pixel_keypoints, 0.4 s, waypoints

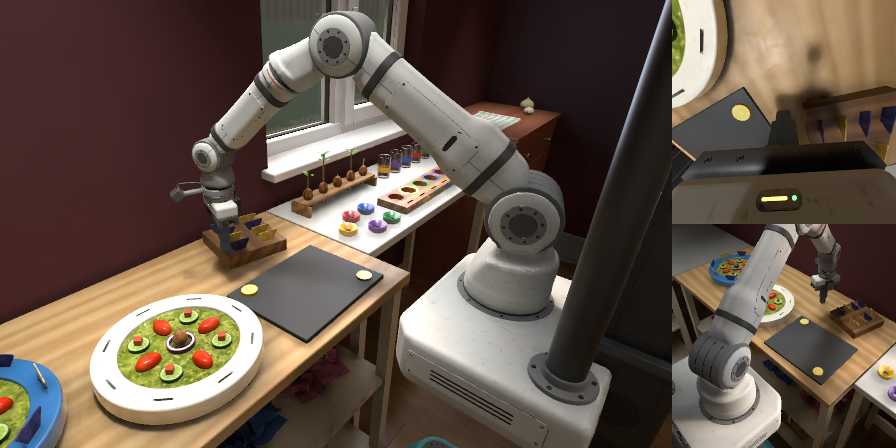R -262 50 1011, -1 89 45, -51 -39 77, 0. Base. Camera 1406, 3 -89 -45

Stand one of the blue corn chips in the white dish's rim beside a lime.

R395447579401514576398510573 B500500500
